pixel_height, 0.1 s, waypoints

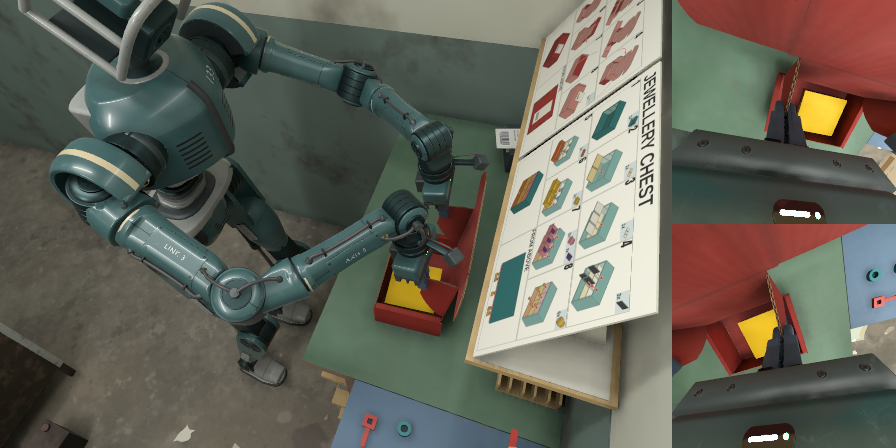R 85 846 462, 18 98 -10, -42 -1 -91, 3. L 149 846 634, 18 98 -5, -27 0 -96, 3. Base. Camera 1041, -9 81 59, 99 11 0

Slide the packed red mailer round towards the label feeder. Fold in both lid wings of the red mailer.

R422281194500500500497 L444209195500500500497 B500500500
